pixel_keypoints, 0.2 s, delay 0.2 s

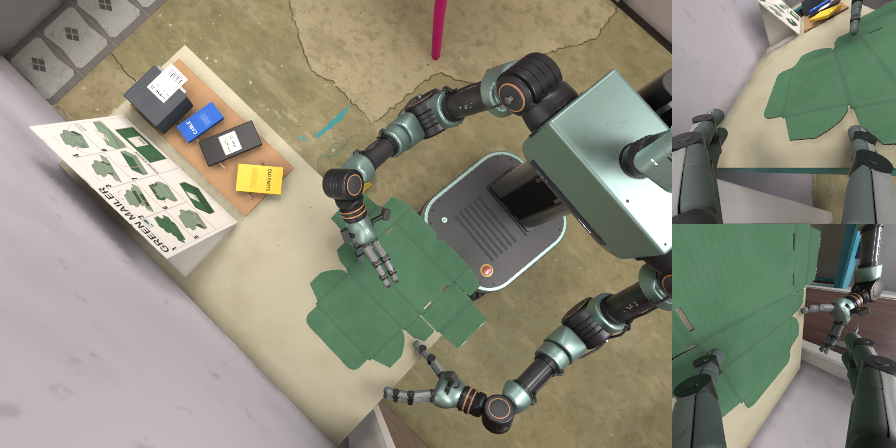R 93 105 1385, 33 83 45, 42 30 -86, 126, tips 0 -76 145, 12 74 147, -12 74 147. L 164 352 1390, -85 -32 41, 52 -62 60, 126, tips 0 80 143, 12 -73 146, -12 -72 147. Base. Camera 2337, 0 -13 -99

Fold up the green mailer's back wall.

R560469521560531505604530515t500500500i500500500m500500500 L613765511584689500553760516t500494502i500500500m500500500 B500500500
